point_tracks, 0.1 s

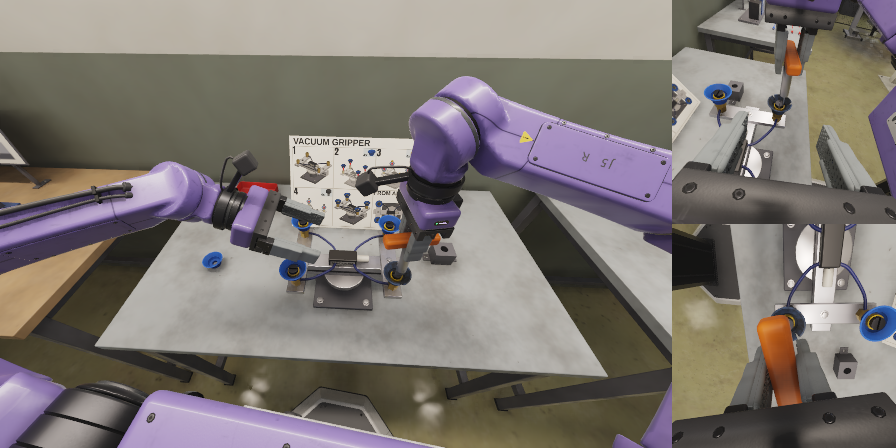R 130 39 395, 1 70 72, -11 -71 69, 28. L -38 20 387, 91 31 27, -5 74 -67, 74. Base. Head 9 48. Camera 600, 0 -67 -74
0: (428.2, 191.0, 0.309)
1: (413.2, 256.4, 0.379)
2: (404.0, 235.1, 0.412)
10: (241.6, 212.0, 0.355)
11: (309.3, 257.2, 0.355)
12: (315.8, 215.0, 0.418)
base: (0.000, 0.000, 0.000)
head: (0.157, 0.832)

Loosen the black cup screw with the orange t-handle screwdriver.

0: (430.5, 188.1, 0.306)
1: (408.6, 247.9, 0.385)
2: (409.6, 239.3, 0.398)
10: (241.6, 212.1, 0.355)
11: (309.2, 257.3, 0.355)
12: (315.8, 215.0, 0.418)
